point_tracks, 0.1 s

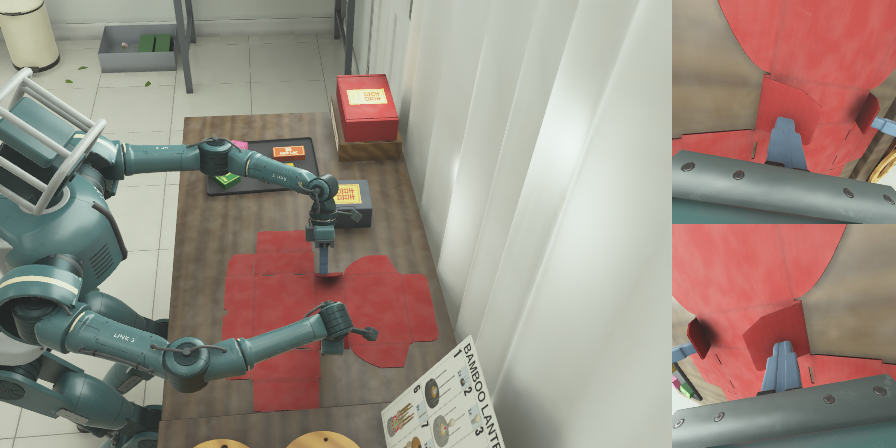R -16 256 1589, -7 29 95, 4 96 -29, 0. L -31 113 1730, 0 96 28, 7 28 -96, 0. Base. Camera 1341, 3 -71 -71
0: (331.3, 326.2, 1.475)
1: (327.8, 329.4, 1.592)
2: (328.1, 338.1, 1.586)
10: (322.5, 222.1, 1.696)
11: (323.0, 269.2, 1.721)
12: (322.5, 266.5, 1.740)
base: (0.000, 0.000, 0.000)

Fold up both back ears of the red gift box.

0: (330.4, 329.2, 1.495)
1: (327.0, 330.0, 1.613)
2: (327.2, 338.8, 1.608)
10: (322.5, 230.3, 1.705)
11: (323.0, 277.5, 1.725)
12: (322.5, 274.9, 1.744)
